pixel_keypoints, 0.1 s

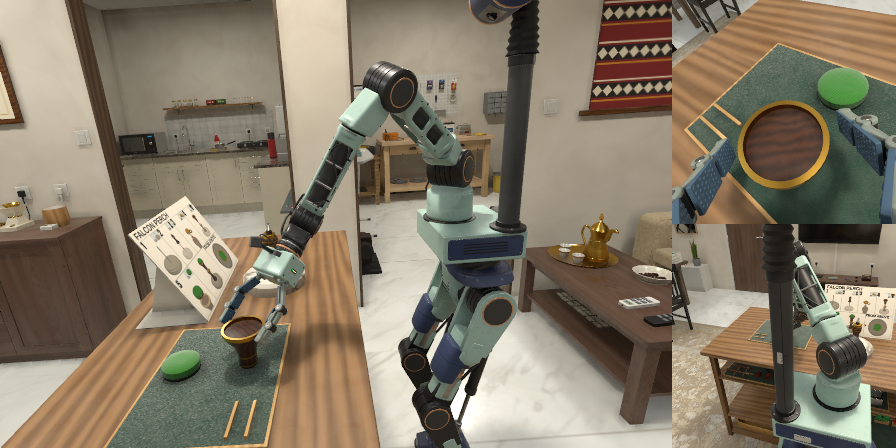R -196 220 770, -45 82 -36, -77 -15 63, 114. Camera 525, -6 -95 -30

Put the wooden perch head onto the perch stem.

R436580500421665517394643484
